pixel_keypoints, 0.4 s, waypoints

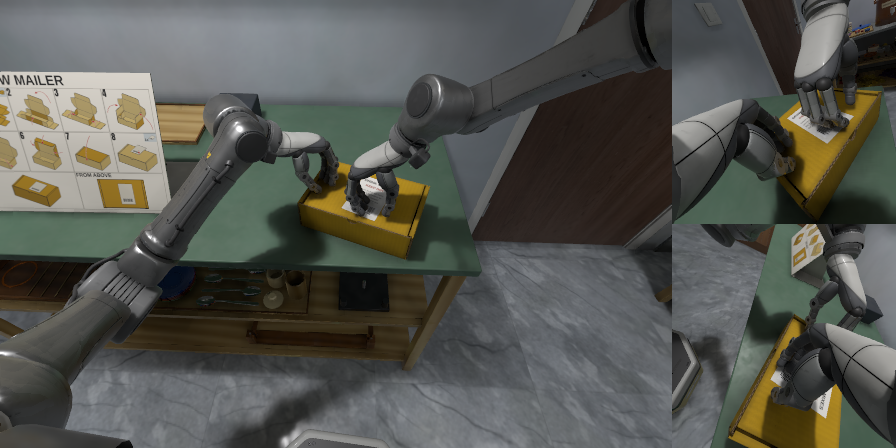R 76 -30 641, 14 76 63, -91 -16 39, 32, tips 15 26 134, 25 74 135, 7 75 134, -12 76 131. L -28 -87 692, 28 68 68, -76 59 -28, 16, tips 16 -35 134, 25 -67 135, 6 -67 135, -12 -68 131. Base. Camera 561, 0 -65 -76

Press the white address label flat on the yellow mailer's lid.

R536382511554465506526461510t500500499i500500501m499502503r500500500 L467370507479448504494433507t499503501i500500500m500501500r500500500 B500500500
